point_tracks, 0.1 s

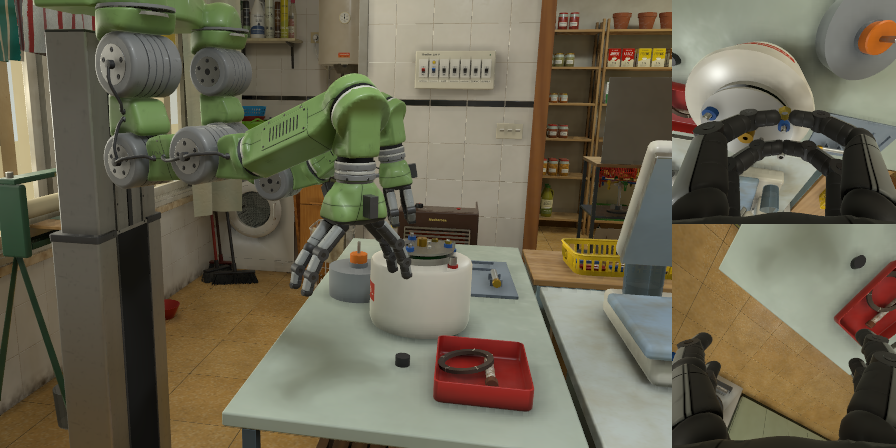R 25 83 909, -1 98 22, 87 -10 49, 126, tips 19 -85 140, 18 85 140, -18 85 140, -18 -85 140. L 150 3 1372, 17 96 22, -4 -22 98, 7, tips 19 12 131, 18 -11 131, -18 -6 130, -18 5 130. Base. Camera 503, 1 -98 -21
0: (353.4, 199.6, 0.883)
1: (308.2, 286.0, 0.873)
2: (392.0, 272.0, 0.945)
3: (0.019, -0.085, 0.140)
4: (0.018, 0.085, 0.140)
5: (-0.018, 0.085, 0.140)
6: (-0.018, -0.085, 0.140)
10: (393.4, 172.3, 1.345)
11: (400.7, 223.1, 1.385)
12: (402.5, 225.8, 1.359)
13: (0.019, 0.012, 0.131)
14: (0.018, -0.011, 0.131)
15: (-0.018, -0.006, 0.130)
16: (-0.018, 0.005, 0.130)
base: (0.000, 0.000, 0.000)

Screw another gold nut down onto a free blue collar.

0: (353.4, 199.6, 0.882)
1: (308.2, 286.0, 0.873)
2: (392.0, 272.0, 0.945)
10: (396.2, 172.6, 1.341)
11: (400.3, 222.9, 1.386)
12: (405.4, 224.7, 1.369)
13: (0.019, 0.007, 0.128)
14: (0.018, -0.004, 0.127)
15: (-0.018, 0.000, 0.126)
16: (-0.018, -0.002, 0.127)
